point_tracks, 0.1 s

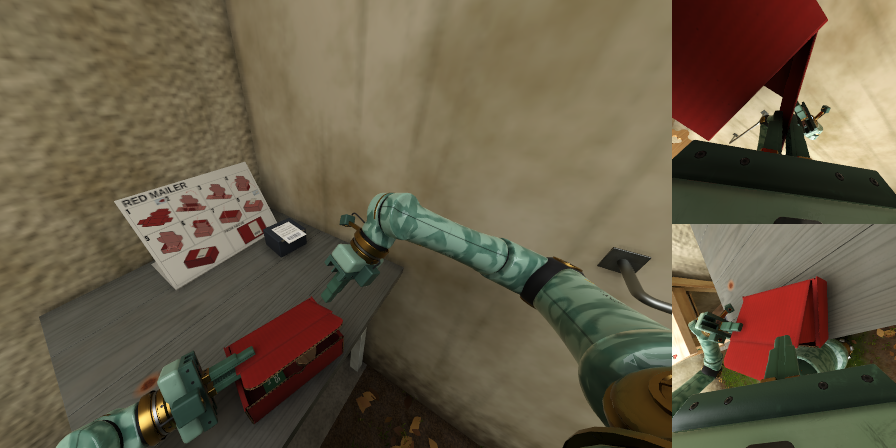R -15 144 456, -55 76 34, 61 10 78, 0. L -159 246 411, 81 -32 49, -32 -94 -9, 7. Base. Head -26 34. Camera 557, 0 -83 -56
0: (362.6, 251.3, 0.415)
1: (324.5, 294.6, 0.448)
2: (330.8, 293.1, 0.464)
10: (172.0, 404.1, 0.352)
11: (245.7, 350.5, 0.409)
12: (250.9, 363.5, 0.412)
base: (0.000, 0.000, 0.000)
head: (-0.448, 0.588)

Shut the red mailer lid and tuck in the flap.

0: (344.5, 259.3, 0.368)
1: (308.3, 305.5, 0.411)
2: (316.4, 302.7, 0.427)
10: (171.9, 404.3, 0.352)
11: (245.7, 351.1, 0.409)
12: (250.6, 363.3, 0.412)
